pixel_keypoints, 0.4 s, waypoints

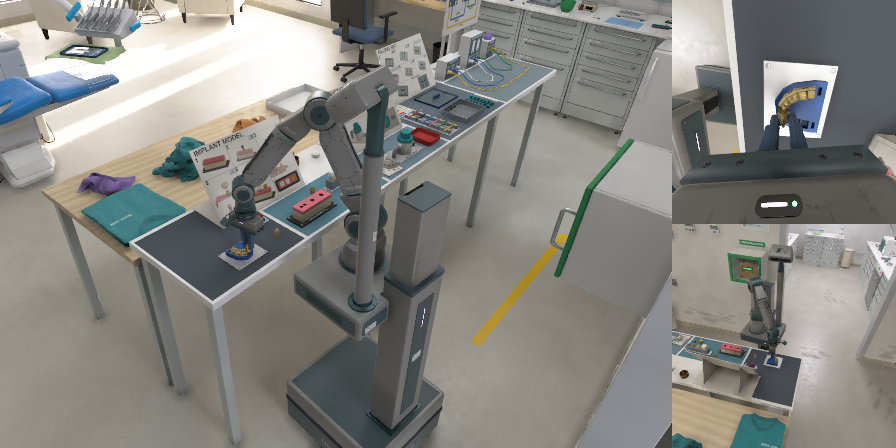R -295 69 1777, -2 80 60, -86 -33 40, 13. Base. Camera 1179, 3 -80 -60

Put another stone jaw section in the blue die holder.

R409489501414534502409531499 B500500500
